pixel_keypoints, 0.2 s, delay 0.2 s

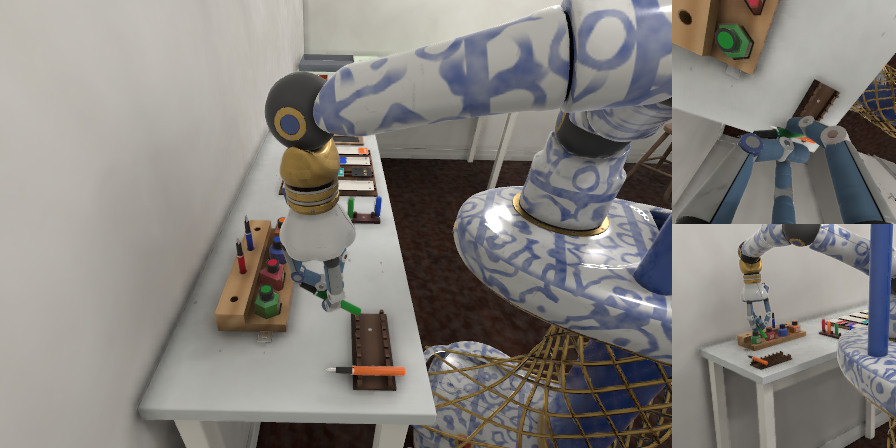R -16 97 496, 7 82 56, 99 -1 -10, 15, tips 0 20 121, 12 5 147, -12 6 147. Base. Camera 471, 2 -83 -56

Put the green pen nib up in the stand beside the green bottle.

R470466500451571500465576508t500500501i495499498m505499498 B500500500
